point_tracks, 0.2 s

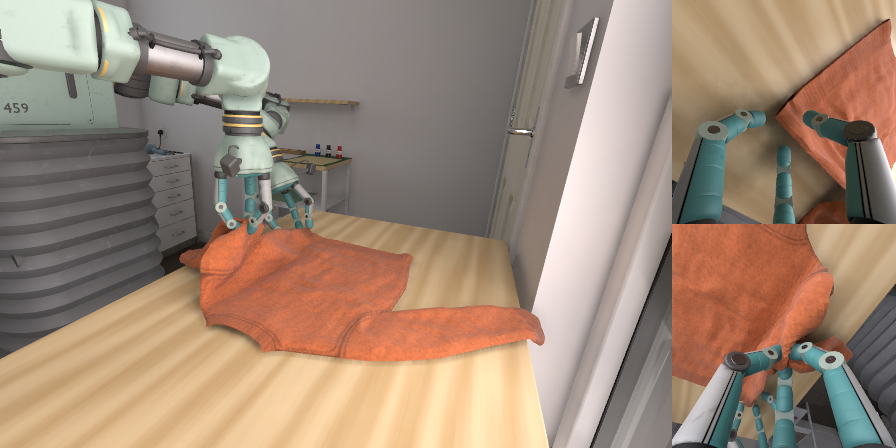R -150 3 573, -4 95 32, -89 -18 43, 3, tips 0 -7 146, 9 6 146, -9 7 146. L -90 6 786, 37 93 8, 81 -27 -52, 49, tips 0 33 147, 28 -16 147, -28 -16 147. Base. Camera 1050, 5 -95 -32
0: (243.1, 152.3, 0.535)
1: (251.5, 225.8, 0.568)
2: (240.7, 223.2, 0.578)
3: (0.000, -0.007, 0.146)
4: (0.009, 0.006, 0.146)
5: (-0.009, 0.007, 0.146)
10: (276.2, 176.9, 0.776)
11: (307.5, 221.4, 0.767)
12: (285.1, 229.5, 0.804)
13: (0.000, 0.033, 0.147)
14: (0.028, -0.016, 0.147)
15: (-0.028, -0.016, 0.147)
base: (0.000, 0.000, 0.000)

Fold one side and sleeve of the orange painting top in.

0: (243.1, 152.3, 0.535)
1: (258.1, 227.4, 0.562)
2: (234.5, 221.7, 0.584)
3: (0.000, 0.019, 0.128)
4: (-0.023, -0.013, 0.118)
5: (0.022, -0.012, 0.117)
10: (278.3, 180.9, 0.775)
11: (310.0, 225.3, 0.767)
12: (287.4, 233.5, 0.803)
14: (0.028, -0.017, 0.147)
15: (-0.028, -0.017, 0.147)
